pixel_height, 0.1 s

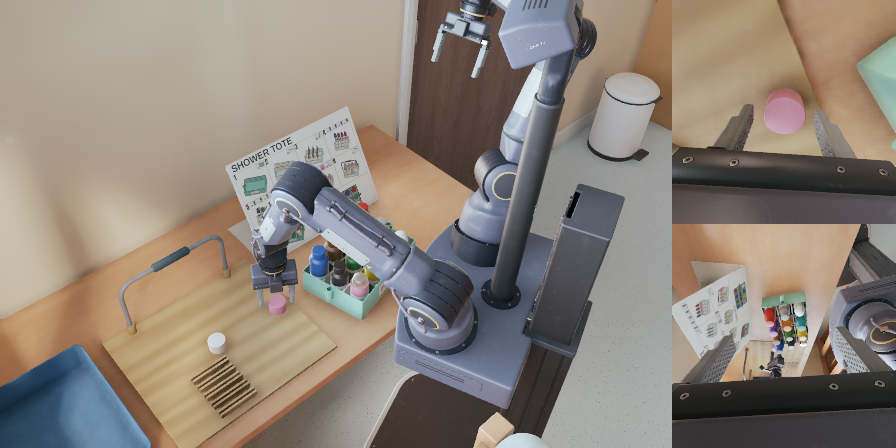R 302 942 1546, -24 92 -30, 77 0 -64, 110. L -158 1369 1126, 0 100 -1, 98 0 18, 66. Base. Camera 1412, 0 70 72, 100 0 0

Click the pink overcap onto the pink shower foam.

R455064470 L276302027501500500468 B500500500
